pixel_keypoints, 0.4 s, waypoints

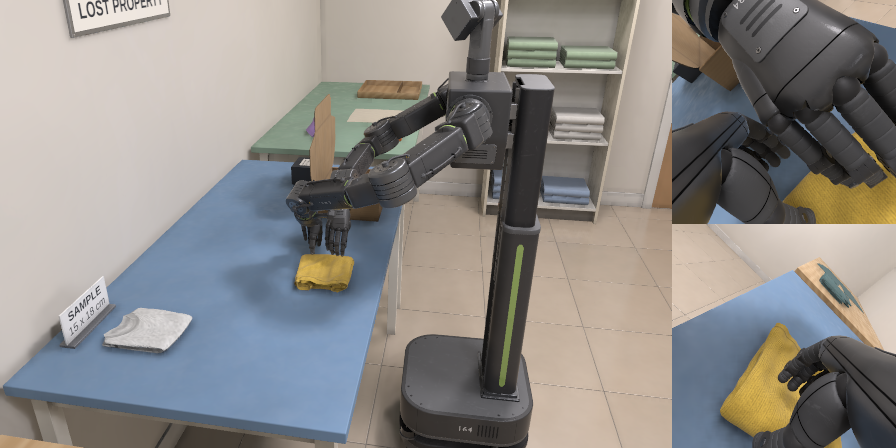R 19 70 1661, -1 95 31, -18 30 -94, 49, tips 12 8 104, 17 70 105, 3 70 105, -11 71 102, -23 73 91. L -60 65 1675, -1 94 33, -19 32 -93, 49, tips 12 -9 105, 17 -70 106, 3 -71 105, -10 -71 102, -23 -73 92. Base. Camera 821, -1 -91 -42

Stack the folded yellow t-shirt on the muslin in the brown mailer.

R506489508508543506504554511t500500500i500500500m500501500r500500500l500501500 L479487508477551510481540505t500500500i500500500m500500500r500500500l500499500 B500500500
